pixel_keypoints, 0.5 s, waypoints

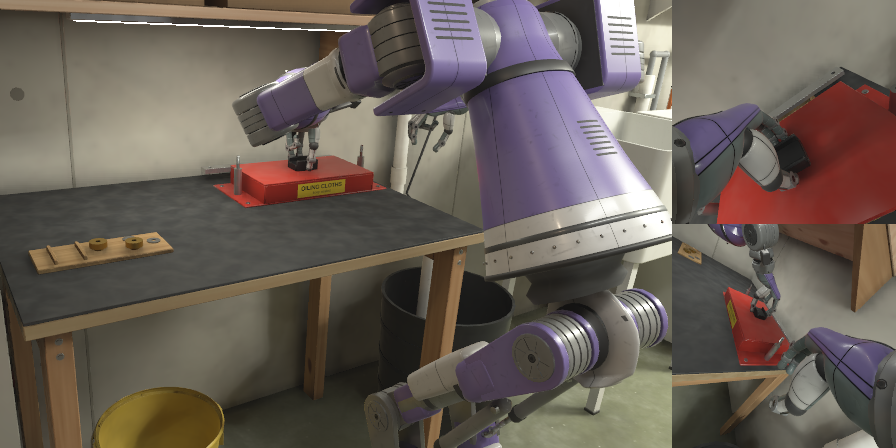R 228 -205 1571, -32 88 35, -94 -34 -1, 42, tips 15 18 124, 24 75 125, 7 75 125, -10 40 67. L -79 -149 1495, -7 94 34, 57 31 -76, 41, tips 14 -18 124, 24 -75 125, 7 -75 125, -10 -43 56. Base. Camera 433, 7 -94 -34

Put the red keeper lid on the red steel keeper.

R606311500598383500578373500t500500500i500500500r500501500 L469333500474413496459402503t500506500i499492500m500492500r500502506 B500500500
